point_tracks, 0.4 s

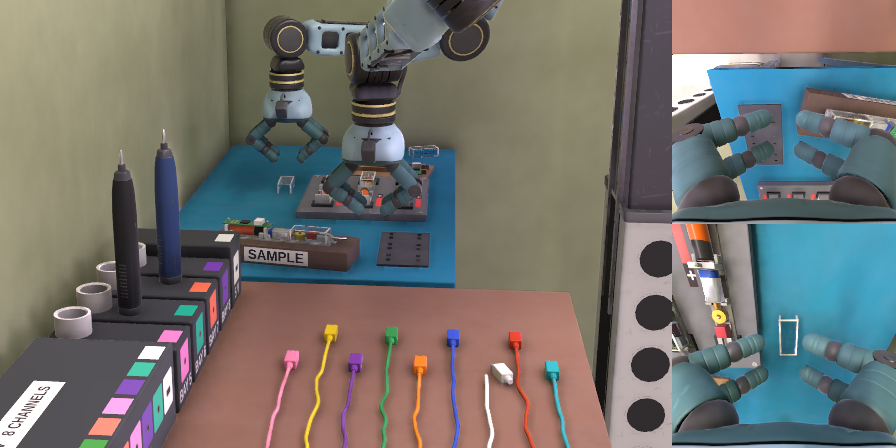R -82 -103 1940, 1 95 30, -100 -1 7, 32, tips 19 -24 109, 19 24 109, -19 24 109, -19 -24 109. L 51 -10 1544, 1 95 30, -99 -3 12, 20, tips 18 18 109, 19 -19 109, -19 -18 109, -19 18 109. Base. Camera 526, 0 -95 -30
0: (286.0, 95.0, 1.904)
1: (302.4, 163.6, 1.938)
2: (272.8, 163.4, 1.941)
3: (0.019, -0.024, 0.109)
4: (0.019, 0.024, 0.109)
5: (-0.019, 0.024, 0.109)
6: (-0.019, -0.024, 0.109)
10: (372.5, 130.9, 1.508)
11: (357.4, 215.6, 1.546)
12: (386.7, 216.5, 1.542)
13: (0.018, 0.018, 0.109)
14: (0.019, -0.019, 0.109)
15: (-0.019, -0.018, 0.109)
16: (-0.019, 0.018, 0.109)
base: (0.000, 0.000, 0.000)

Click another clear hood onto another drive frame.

0: (283.4, 100.7, 1.908)
1: (299.1, 169.2, 1.942)
2: (269.7, 168.8, 1.945)
4: (0.019, 0.024, 0.108)
6: (-0.019, -0.024, 0.108)
10: (373.0, 130.9, 1.508)
11: (358.1, 215.6, 1.546)
12: (387.2, 216.5, 1.542)
13: (0.019, 0.019, 0.109)
14: (0.019, -0.018, 0.109)
15: (-0.019, -0.017, 0.109)
